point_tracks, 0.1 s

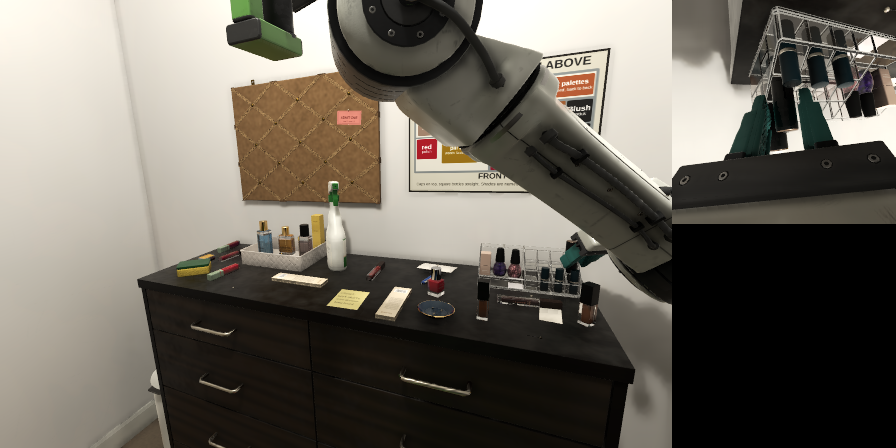R 563 86 799, -2 54 84, -100 6 -7, 31. Base. Camera 361, -5 -98 -22
0: (610.0, 232.9, 0.698)
1: (584.4, 258.6, 0.800)
2: (563.7, 260.1, 0.797)
base: (0.000, 0.000, 0.000)

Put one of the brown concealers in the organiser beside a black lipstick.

0: (612.3, 231.2, 0.692)
1: (586.3, 257.3, 0.795)
2: (565.5, 258.9, 0.791)
